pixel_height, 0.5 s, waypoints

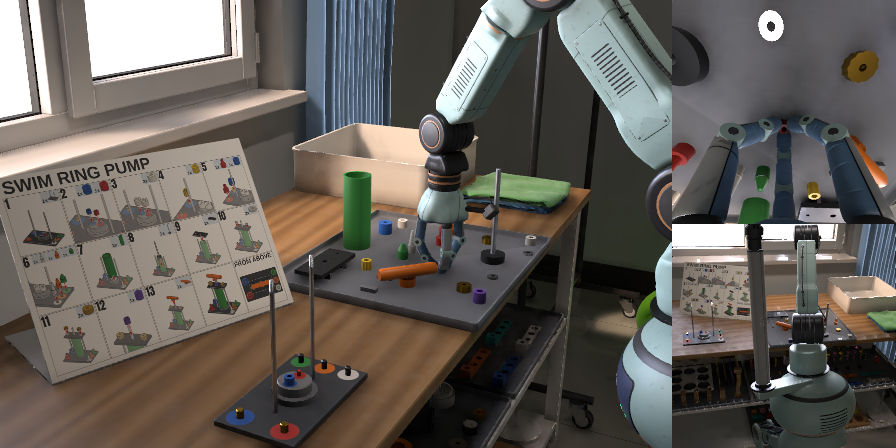R 195 546 1371, 0 100 0, -83 0 -56, 8, tips 0 -12 146, 11 6 146, -10 6 146. Base. Camera 565, 0 32 95, 100 0 0

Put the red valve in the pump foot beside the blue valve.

R440249048500500500492t500508496i491494495m510495494 B500500500
